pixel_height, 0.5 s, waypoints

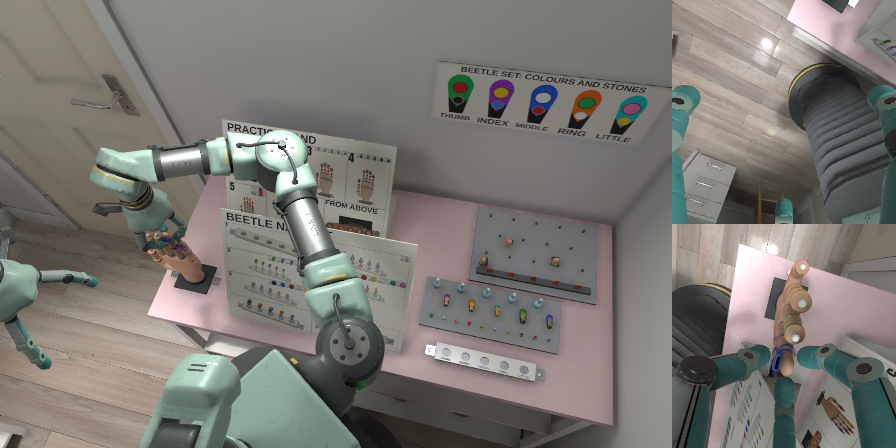R -439 910 505, -3 100 1, 47 1 88, 26, tips 0 -22 147, 18 11 147, -17 10 146. L -542 752 278, 0 100 0, 73 0 68, 142, tips 0 82 147, 71 -41 147, -71 -41 147. Base. Camera 1149, -7 87 49, 100 8 0

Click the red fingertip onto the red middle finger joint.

R167216310500518500501t500501500i500500500m499501500 L046313398500500500500 B500500500
